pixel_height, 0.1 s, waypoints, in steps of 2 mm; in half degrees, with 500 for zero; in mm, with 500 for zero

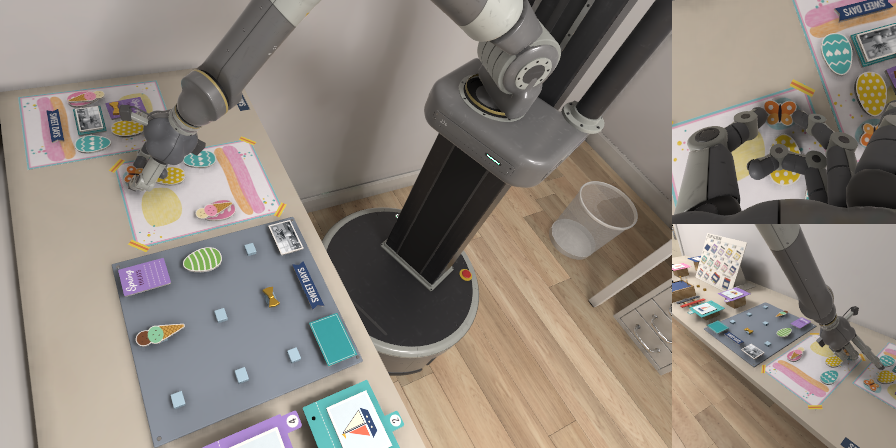R -278 785 663, -56 83 -2, -7 -2 100, 33, tips 0 -35 175, 30 126 155, 0 21 179, -30 -25 119. Camera 1631, 14 80 59, 98 -18 0

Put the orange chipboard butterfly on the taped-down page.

R138169423500500500499t500504502i500500500m500503499r500500500
